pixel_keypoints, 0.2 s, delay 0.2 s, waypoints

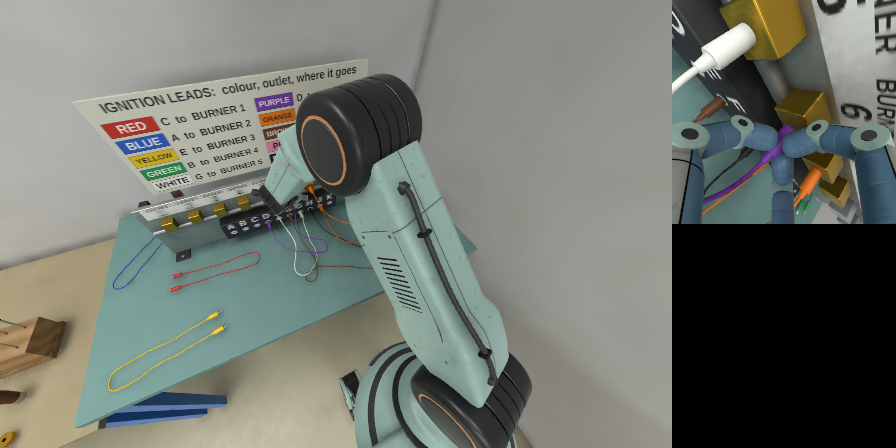R -162 -99 794, -9 -11 99, 58 -81 -4, 8, tips 0 -14 132, 7 4 129, -13 6 132. Base. Camera 1547, 0 -62 -78

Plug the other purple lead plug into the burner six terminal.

R449455502450463502457450501t500497500i503502500m498502500 B501500500
